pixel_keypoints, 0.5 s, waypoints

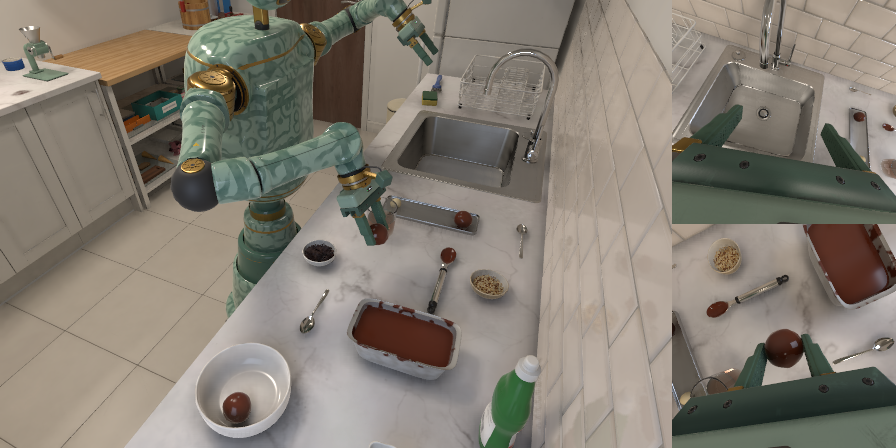R 89 20 906, 36 86 37, -55 52 -65, 48. L 299 -529 1299, 67 70 25, -33 58 -74, 110. Base. Camera 716, 0 -79 -62

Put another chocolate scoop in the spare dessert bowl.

R471495375497578352468591376 L570201500590257500596239500
